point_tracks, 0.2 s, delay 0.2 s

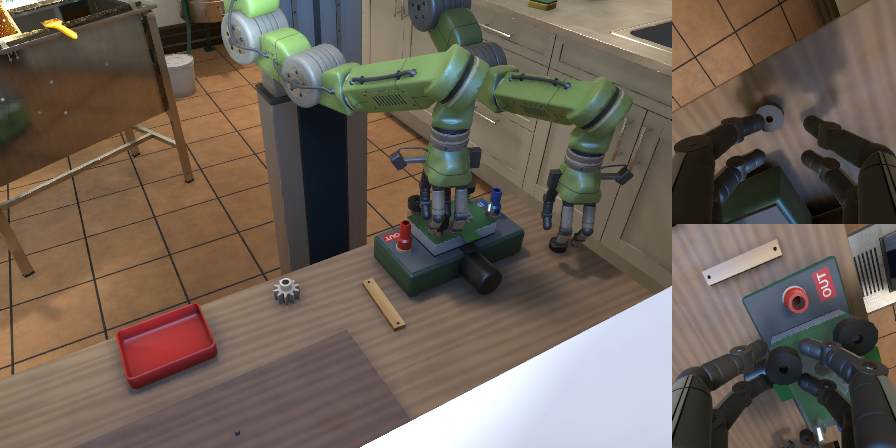R 179 -8 900, 3 79 61, -8 -61 79, 26, tips 18 -21 146, 18 21 147, -18 21 147, -18 -21 147. L 424 15 982, 3 79 61, -3 61 -79, 34, tips 18 24 146, 18 -25 147, -18 -25 147, -18 25 147. Base. Camera 1548, -3 -79 -61
0: (445.8, 158.0, 0.827)
1: (442.1, 226.7, 0.882)
2: (435.6, 210.5, 0.918)
3: (0.018, -0.021, 0.146)
4: (0.018, 0.021, 0.147)
5: (-0.018, 0.021, 0.147)
6: (-0.018, -0.021, 0.147)
10: (576.9, 177.1, 0.908)
11: (565.4, 240.2, 0.961)
12: (556.5, 222.3, 1.003)
13: (0.018, 0.024, 0.146)
14: (0.018, -0.025, 0.147)
15: (-0.018, -0.025, 0.147)
16: (-0.018, 0.025, 0.147)
base: (0.000, 0.000, 0.000)

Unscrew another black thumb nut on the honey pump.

0: (445.4, 158.3, 0.827)
1: (430.2, 224.7, 0.888)
2: (446.9, 212.8, 0.913)
4: (0.018, 0.021, 0.146)
6: (-0.018, -0.021, 0.146)
10: (576.8, 176.9, 0.909)
11: (565.3, 240.0, 0.961)
12: (556.4, 222.2, 1.003)
13: (0.018, 0.025, 0.146)
